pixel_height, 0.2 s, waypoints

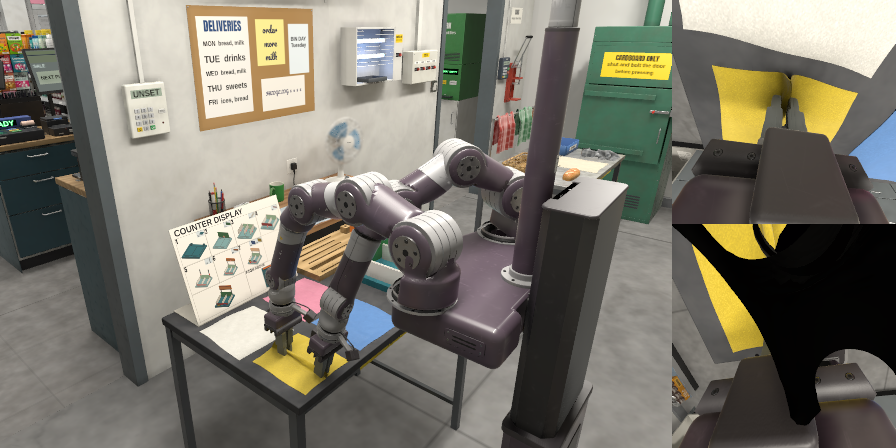R -42 816 1024, -18 97 15, 65 1 76, 10. L -147 819 1118, 0 100 0, 65 0 76, 10. Base. Camera 832, 0 37 93, 100 1 0

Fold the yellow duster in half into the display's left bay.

R321369015500500499497 L284348011500500500497 B500500500
